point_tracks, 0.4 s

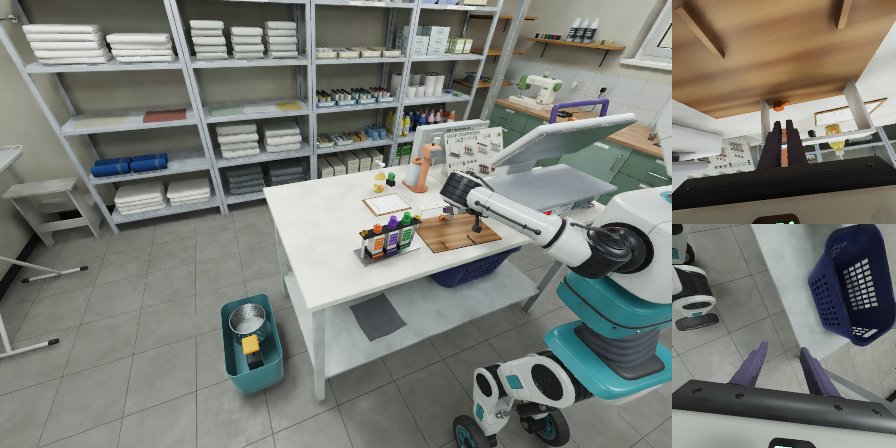R 1087 236 1192, -19 53 83, 19 -81 56, 60. L 487 -61 1220, -17 2 98, -98 10 -17, 9. Base. Camera 1610, 3 -79 -61
0: (619.5, 267.3, 1.092)
1: (593.5, 287.3, 1.169)
2: (587.5, 270.0, 1.214)
10: (463.9, 206.9, 1.102)
11: (443.7, 209.4, 1.218)
12: (449.7, 208.8, 1.223)
base: (0.000, 0.000, 0.000)

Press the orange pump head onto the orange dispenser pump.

10: (459.8, 207.5, 1.126)
11: (440.3, 209.9, 1.242)
12: (446.3, 209.3, 1.247)
